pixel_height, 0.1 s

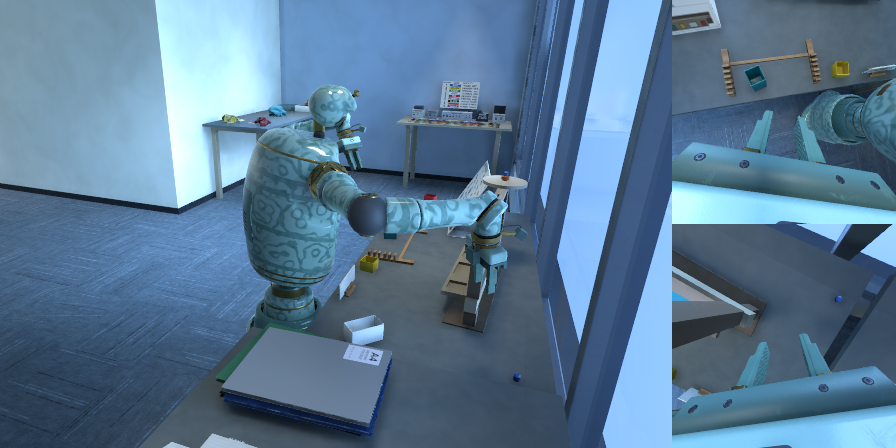R 385 537 1030, 14 98 15, 28 10 -95, 43. L 92 435 1855, 35 88 -31, -66 -1 -75, 32. Base. Camera 744, 1 35 94, 100 -2 0

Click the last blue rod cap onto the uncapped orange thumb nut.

R493298179496518505500 L355166309 B500500500
